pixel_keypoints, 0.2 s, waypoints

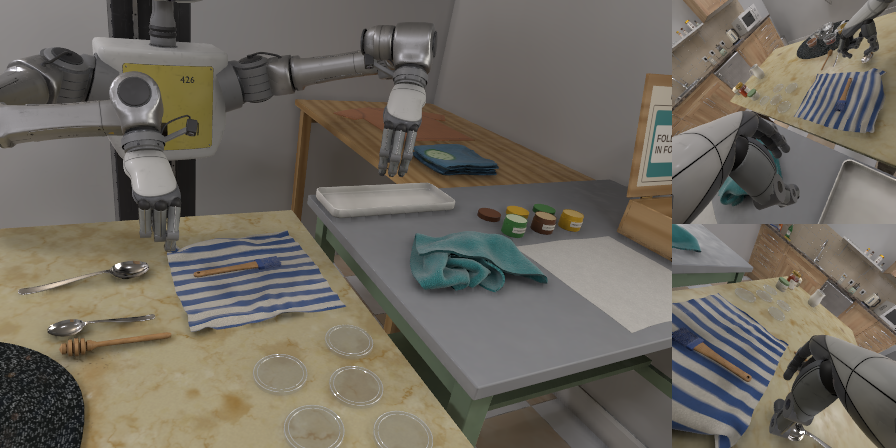R -281 29 825, -12 89 44, 46 44 -77, 18, tips 16 27 122, 18 75 124, 7 47 80, -11 43 71. L 101 -121 978, -12 85 51, 12 -50 86, 48, tips 13 -19 134, 25 -82 135, 7 -83 135, -11 -83 132. Base. Camera 1245, 13 -89 -44

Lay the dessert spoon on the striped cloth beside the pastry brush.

R287426472290521477295540472t500500500m500500499r500500500 L562317499551395502550418497t500500500i500500500m500500500r500500500 B500500500
